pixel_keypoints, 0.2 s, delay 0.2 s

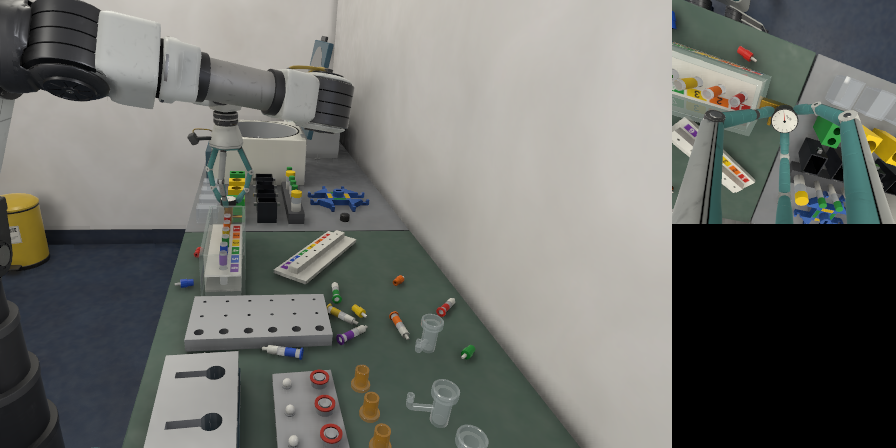R -287 -63 1160, -8 91 41, 1 -41 91, 35, tips 0 -23 198, 22 10 199, -21 14 199. Base. Camera 541, 8 -91 -40

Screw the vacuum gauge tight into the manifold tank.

R391398500389467506394459494t500508498i483499495m512489496 B500500500
